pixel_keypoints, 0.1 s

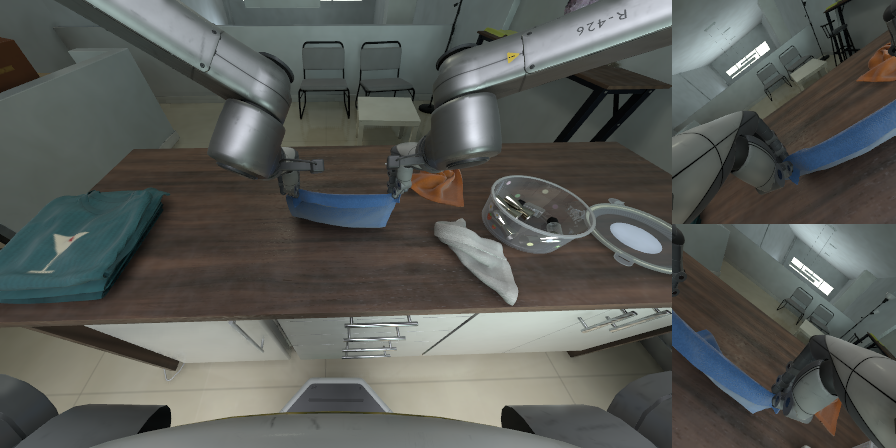R 136 -83 524, -3 59 81, -10 -81 58, 0, tips 16 36 134, 24 50 134, 8 52 135, -11 51 131. L -95 -71 514, 3 58 81, 3 81 -58, 0, tips 19 -49 130, 19 -66 135, 6 -61 134, -11 -59 131. Base. Head 0 49. Camera 1379, 0 -66 -75

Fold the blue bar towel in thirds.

R577352430562433444559424445t505540480i494479489m497487493r500500500 L443358435455438448456429449t503473485i502524490m500510495 B500500500 E500500
